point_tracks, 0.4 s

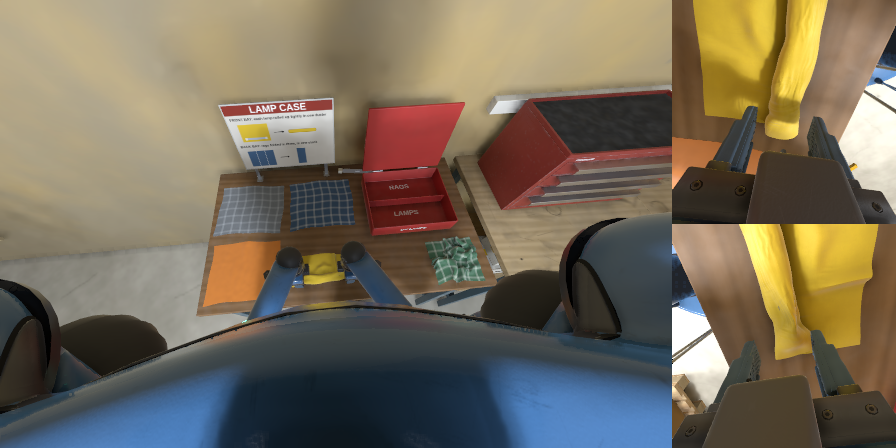R 50 190 874, -1 46 89, -11 -89 45, 56. L -140 205 865, -1 45 89, 10 89 -45, 56. Base. Head -6 63. Camera 920, 0 -46 -89
0: (349.9, 262.5, 0.768)
1: (349.1, 281.5, 0.857)
2: (346.6, 262.3, 0.892)
10: (293.9, 267.6, 0.757)
11: (299.1, 286.1, 0.848)
12: (298.4, 266.5, 0.882)
base: (0.000, 0.000, 0.000)
head: (-0.102, 1.098)

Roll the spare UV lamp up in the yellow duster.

0: (349.4, 262.0, 0.775)
1: (349.2, 282.4, 0.862)
2: (346.2, 260.4, 0.902)
10: (293.9, 268.3, 0.764)
11: (299.3, 287.0, 0.853)
12: (298.7, 266.7, 0.889)
